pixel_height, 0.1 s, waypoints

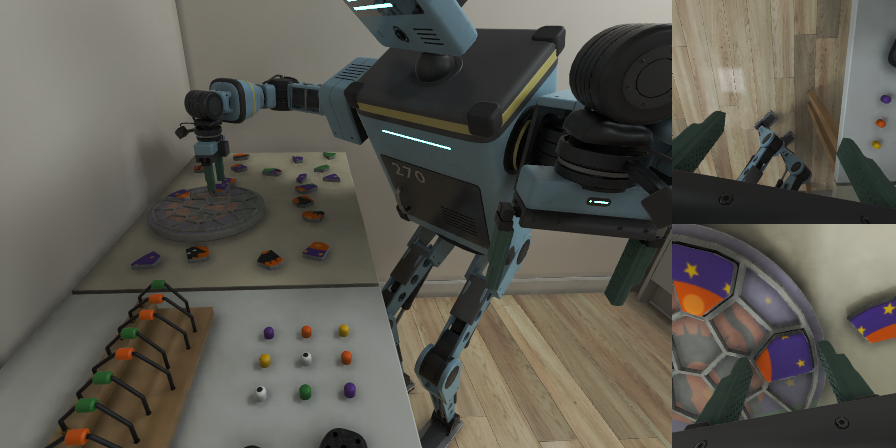R -332 388 959, 1 100 0, 4 0 100, 65. L 234 238 311, 0 100 0, -98 0 20, 110. Base. Camera 439, 1 48 88, 100 -1 0

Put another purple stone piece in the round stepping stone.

R219171060500516500500 L552282201500500500500 B499500500
